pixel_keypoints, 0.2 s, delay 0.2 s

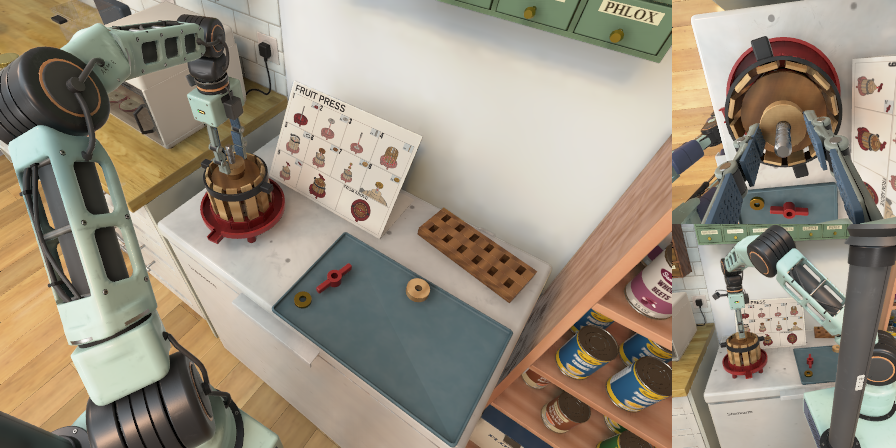R -241 -154 920, 0 64 77, 48 -67 56, 48. Base. Camera 815, 1 -64 -77

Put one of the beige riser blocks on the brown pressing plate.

R385334501384415495407383506 B500500500
